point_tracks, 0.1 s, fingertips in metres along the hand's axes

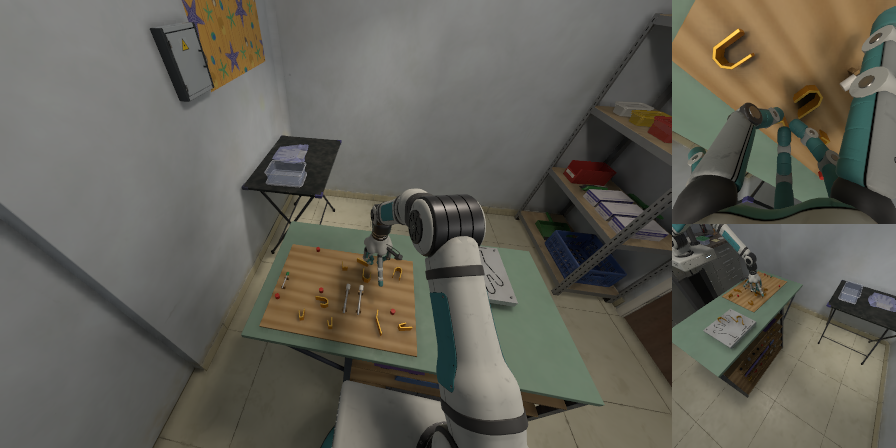R 158 148 993, 0 72 70, -97 -18 19, 13, tips 0 -14 147, 112 -36 130, 9 12 147, -9 12 147, -111 -36 131. Base. Head 11 44. Camera 1713, 0 -72 -70
0: (377.6, 239.8, 0.910)
1: (378.2, 260.4, 0.990)
2: (370.0, 258.7, 0.997)
3 thumb: (0.000, -0.014, 0.147)
4 index: (0.112, -0.036, 0.130)
5 middle: (0.009, 0.012, 0.147)
6 ring: (-0.009, 0.012, 0.147)
7 little: (-0.111, -0.036, 0.131)
base: (0.000, 0.000, 0.000)
head: (0.198, 0.771)

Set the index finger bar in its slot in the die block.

0: (370.2, 240.8, 0.909)
1: (371.3, 261.2, 0.990)
2: (363.3, 259.8, 0.995)
4 index: (0.114, -0.037, 0.128)
7 little: (-0.113, -0.036, 0.129)
